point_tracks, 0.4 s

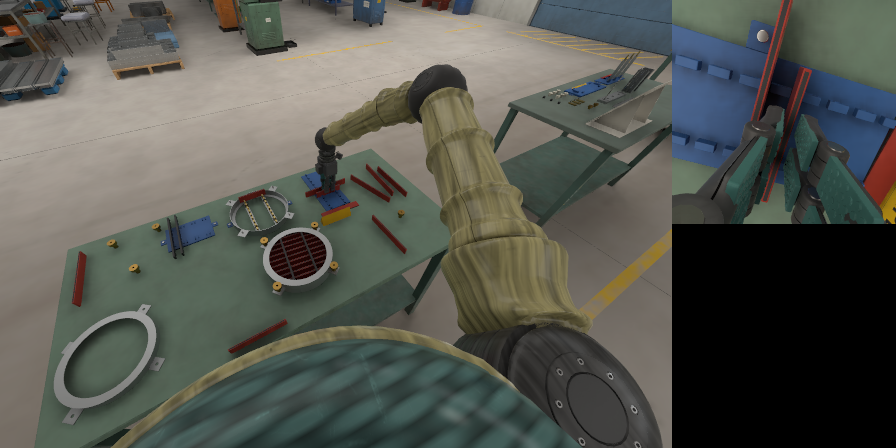R -34 -167 1108, 1 66 76, 49 65 -57, 13. Base. Camera 776, 0 -65 -76
0: (326.4, 163.2, 1.018)
1: (325.5, 183.6, 1.118)
2: (329.1, 187.8, 1.099)
base: (0.000, 0.000, 0.000)

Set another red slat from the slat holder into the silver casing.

0: (326.3, 163.9, 1.020)
1: (325.4, 184.2, 1.120)
2: (328.9, 188.4, 1.101)
